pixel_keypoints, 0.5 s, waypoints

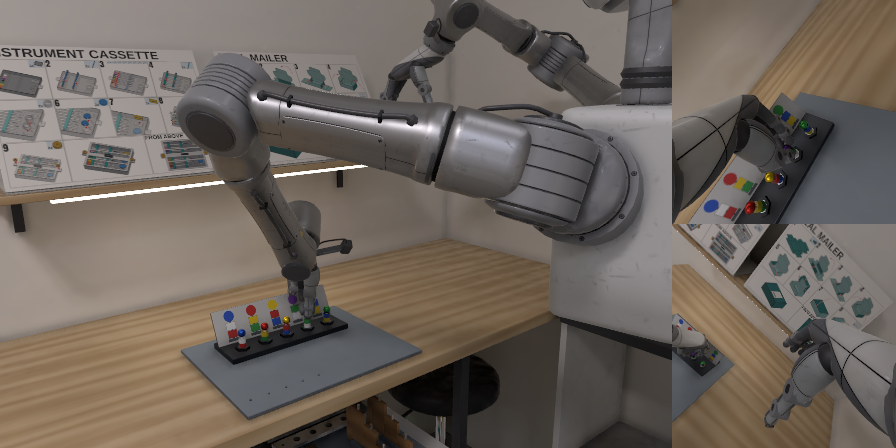R 151 -229 1161, 2 97 23, -73 -14 67, 104, tips 9 -10 133, 25 112 135, 7 113 135, -11 113 131. L -59 179 1145, 2 98 22, 12 22 -97, 6, tips 17 -40 134, 25 -61 135, 6 -62 134, -11 -47 60. Base. Camera 497, -2 -97 -23

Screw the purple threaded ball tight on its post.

R569250500t500500500 L467544499465628506474625493t500492497i500502499m500503499r500500500 B501500500
